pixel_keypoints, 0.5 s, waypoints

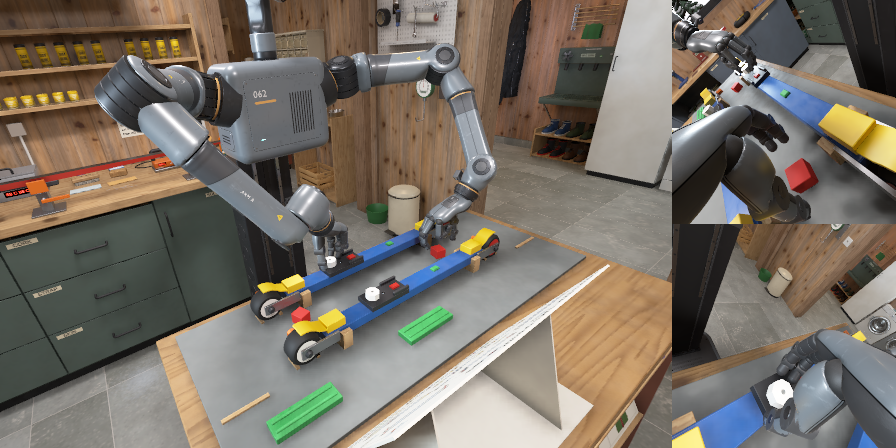R -16 88 903, 7 89 44, 40 -43 81, 44, tips 17 16 124, 26 77 124, 6 77 125, -13 40 67. L 291 44 1009, 6 89 45, 94 -21 28, 73, tips 17 -2 124, 28 -91 125, 6 -92 125, -13 -40 66. Base. Camera 576, -6 -89 -45

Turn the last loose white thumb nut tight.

R490487498502560498485543498t500500500i500500500m500501500r500500500 L604463500616515501586527499t500500500i500499500m500500500r500500500 B500500500
